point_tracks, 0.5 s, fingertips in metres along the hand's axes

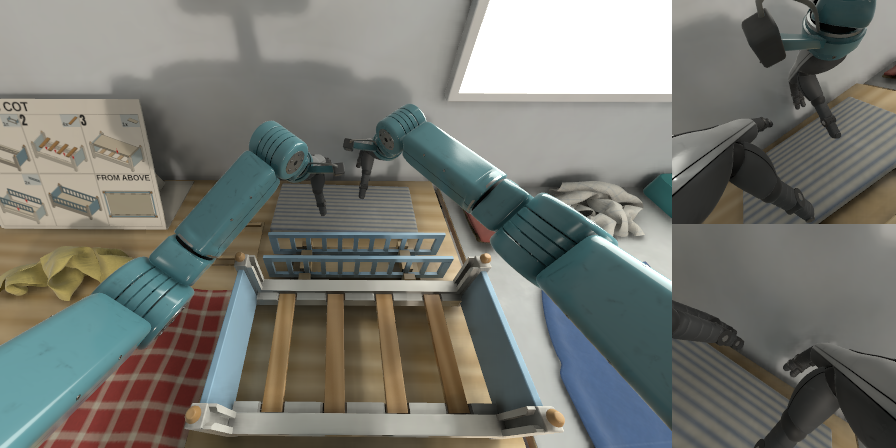R 66 -122 684, -21 65 73, 5 -74 67, 96, tips 18 -31 114, 21 103 125, 4 104 125. L -28 -66 616, 21 65 73, -4 75 -66, 96, tips 15 -1 126, 26 -140 101, 4 -153 102. Base. Head 0 49. Camera 1299, 0 -66 -75
0: (375.3, 134.2, 0.596)
1: (361.1, 190.7, 0.645)
2: (360.2, 162.6, 0.723)
3 thumb: (0.018, -0.031, 0.114)
4 index: (0.021, 0.103, 0.125)
5 middle: (0.004, 0.104, 0.125)
10: (308.5, 150.7, 0.529)
11: (321.1, 212.7, 0.578)
12: (324.8, 178.7, 0.655)
13 thumb: (0.015, -0.001, 0.126)
14 index: (0.026, -0.140, 0.101)
15 middle: (0.004, -0.153, 0.102)
base: (0.000, 0.000, 0.000)
head: (-0.001, 0.849)

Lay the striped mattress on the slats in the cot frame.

0: (369.4, 142.3, 0.621)
1: (356.2, 196.4, 0.667)
2: (355.8, 169.4, 0.747)
3 thumb: (0.017, -0.031, 0.114)
4 index: (0.021, 0.104, 0.125)
5 middle: (0.004, 0.103, 0.125)
10: (315.3, 171.6, 0.545)
11: (327.0, 230.7, 0.592)
12: (329.9, 195.9, 0.670)
13 thumb: (0.013, -0.001, 0.126)
15 middle: (0.004, -0.154, 0.102)
